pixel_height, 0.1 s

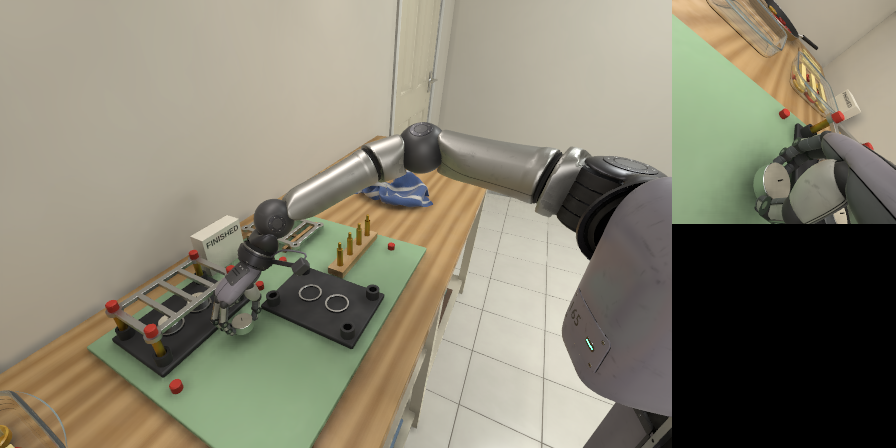R -184 454 416, 0 100 0, -79 0 -61, 32, tips 13 16 104, 20 61 105, 5 61 105, -9 34 50. Base. Camera 497, -1 51 86, 100 2 0

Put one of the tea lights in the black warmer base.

R269304065500500500485t500507499i500496499m500497499r500501498 B500500500
